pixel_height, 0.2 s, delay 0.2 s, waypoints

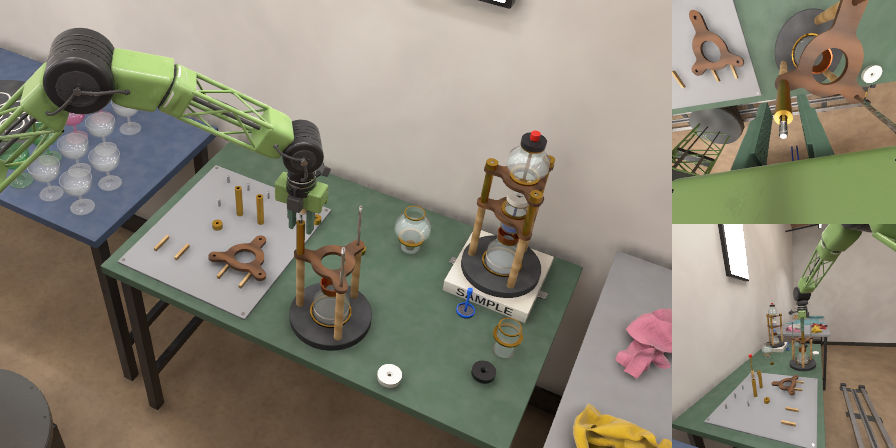R -35 1273 1302, 0 100 0, 92 0 -38, 33. Base. Camera 1556, 2 69 72, 100 -4 0

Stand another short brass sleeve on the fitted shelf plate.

R299207347500500500499 B500500500
